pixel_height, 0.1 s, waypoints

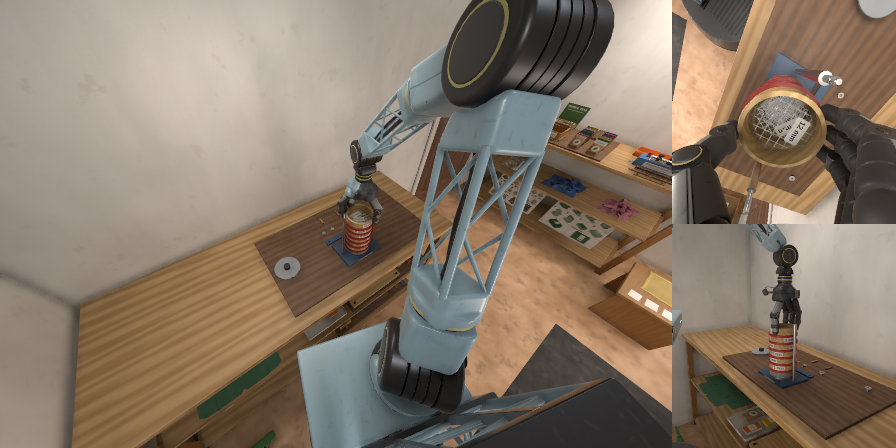R 96 647 639, 1 100 0, -87 1 49, 108, tips 0 -69 176, 30 55 178, 0 62 178, -30 54 178. Head -17 48. Camera 884, 0 74 67, 100 0 0

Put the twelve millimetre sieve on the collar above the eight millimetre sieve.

R359213235500499501504t500498500i500502500m500502500r500502500 E498501
